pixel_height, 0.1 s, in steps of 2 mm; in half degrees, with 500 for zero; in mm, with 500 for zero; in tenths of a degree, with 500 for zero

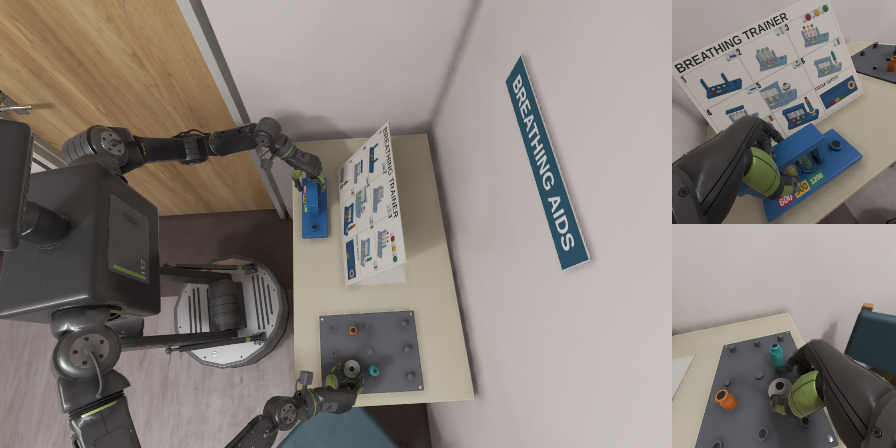R 7 994 -36, 30 75 60, 89 0 -45, 22, tips 15 21 125, 15 73 126, 6 43 74, -10 40 66, -21 39 60. L -109 958 493, 2 95 -30, -99 5 11, 33, tips 15 -14 124, 15 -80 125, 6 -44 74, -10 -40 66, -21 -39 59. Base. Camera 1862, -3 93 36, 100 3 0

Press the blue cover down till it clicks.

R350370431500500500497t500503499i500496499m500500500r500500500l500500500 L309190446497500506500t500500500i500500500m500500502r500499503l500500500 B500500500
